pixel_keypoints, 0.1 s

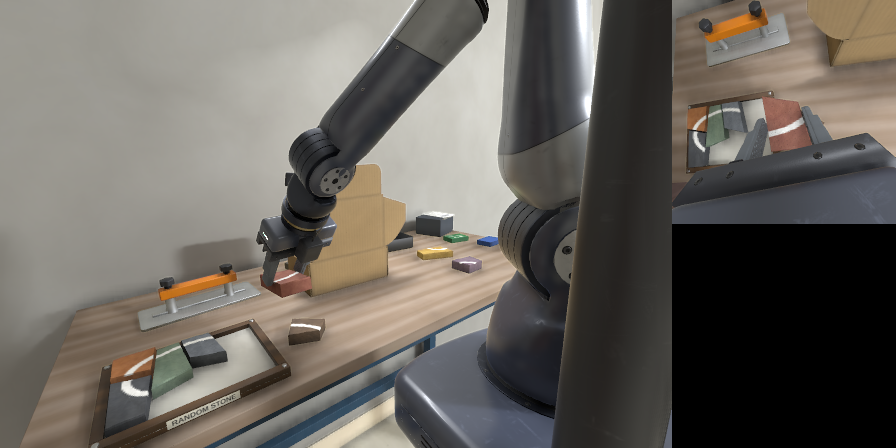R -89 84 530, -32 72 61, 77 -18 61, 51. Base. Camera 322, -5 -98 -21

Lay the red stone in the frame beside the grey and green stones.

R442522431408604448442587440
